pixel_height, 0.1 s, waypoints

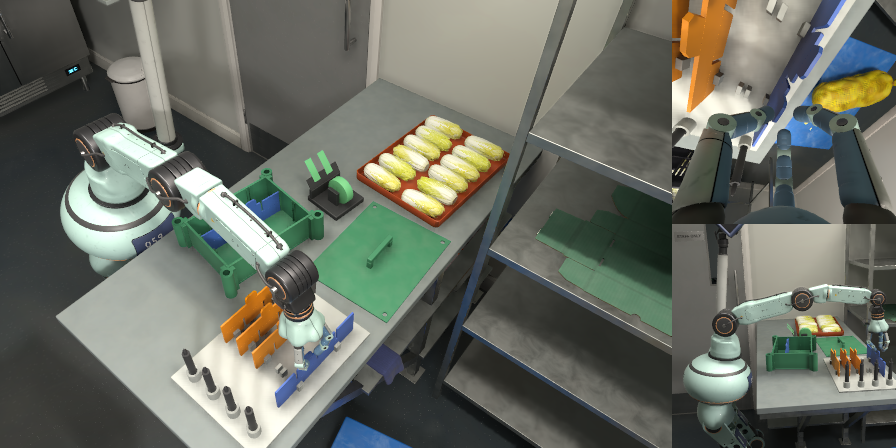R -55 1029 559, 8 99 -7, 76 -11 -64, 26, tips 0 -21 146, 18 11 146, -18 11 147. Base. Camera 1152, 0 74 67, 100 -1 0

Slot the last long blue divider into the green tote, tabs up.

R307356106501500501494t500505500i496498500m505497500 B500500500
